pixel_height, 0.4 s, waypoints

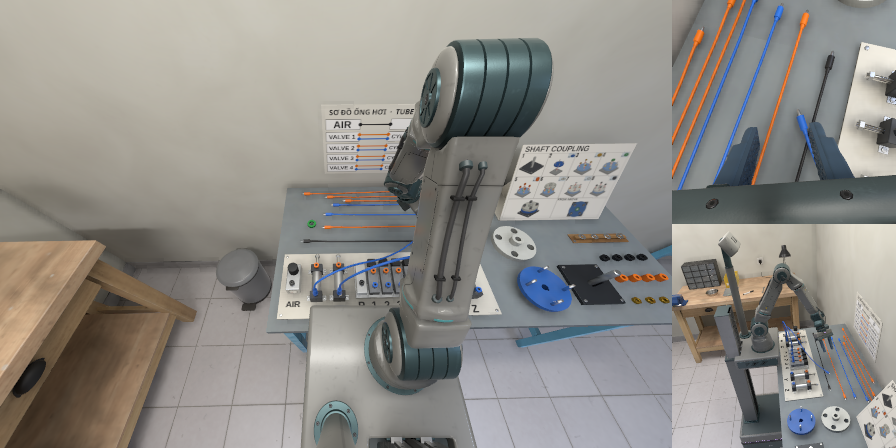R 287 592 489, 53 82 21, 37 0 -93, 45. Base. Head 0 54. Camera 759, 0 81 58, 100 0 0

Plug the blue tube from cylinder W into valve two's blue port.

R427219120509478481500 B500500500
